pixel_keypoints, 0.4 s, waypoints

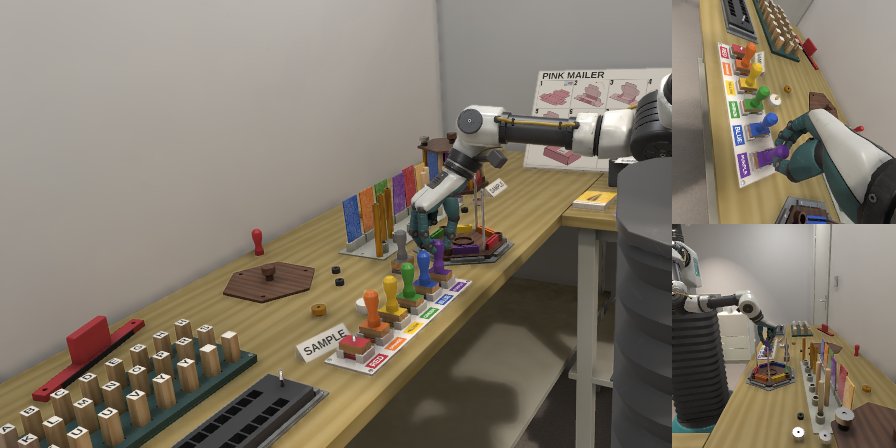R 190 39 1281, 11 94 32, -97 17 -18, 15, tips 14 31 124, 24 60 125, 7 61 125, -10 41 63, -21 39 56. Base. Camera 546, -10 -94 -32

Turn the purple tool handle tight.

R597441501605533495595532506t504525491i498487495m499488495r500500496l500501497 B500500500
